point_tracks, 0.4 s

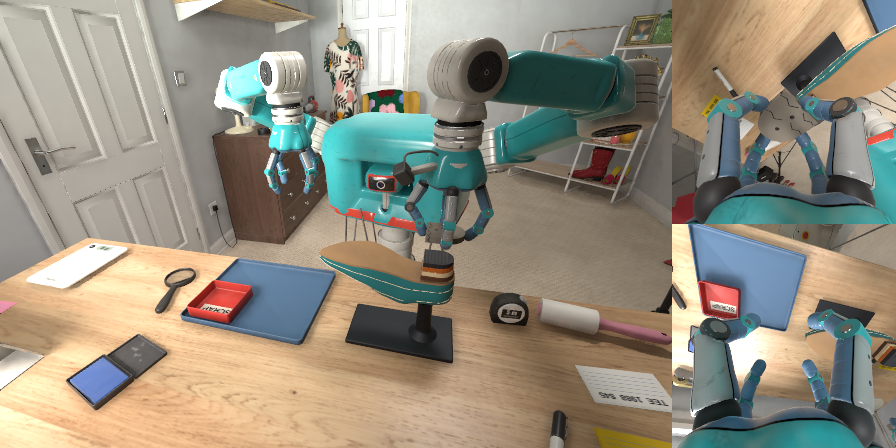R -87 -86 678, 5 89 45, 66 31 -68, 69, tips 0 -41 122, 41 0 123, 0 41 123, -41 0 122. L 163 10 473, 5 89 46, -96 -8 27, 49, tips 0 31 123, 31 0 123, 0 -31 123, -27 0 123. Base. Camera 543, -5 -89 -46
0: (287.9, 124.3, 0.623)
1: (282.8, 177.9, 0.708)
2: (306.8, 187.5, 0.647)
3: (0.000, -0.041, 0.122)
4: (0.041, 0.000, 0.123)
5: (0.000, 0.041, 0.123)
6: (-0.041, 0.000, 0.122)
10: (454.6, 149.5, 0.418)
11: (420.8, 227.8, 0.482)
12: (469.4, 232.0, 0.464)
13: (0.000, 0.031, 0.123)
14: (0.031, 0.000, 0.123)
15: (0.000, -0.031, 0.123)
16: (-0.027, 0.000, 0.123)
base: (0.000, 0.000, 0.000)

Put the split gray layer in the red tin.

0: (286.8, 124.5, 0.624)
1: (281.9, 178.1, 0.709)
2: (306.0, 187.7, 0.647)
3: (0.000, -0.042, 0.123)
4: (0.042, 0.000, 0.123)
5: (0.000, 0.042, 0.123)
10: (453.5, 149.7, 0.418)
11: (425.1, 228.4, 0.480)
12: (463.1, 231.6, 0.466)
13: (0.000, 0.011, 0.115)
14: (-0.001, -0.004, 0.107)
15: (-0.004, 0.001, 0.107)
16: (0.002, -0.005, 0.108)
base: (0.018, 0.010, -0.254)
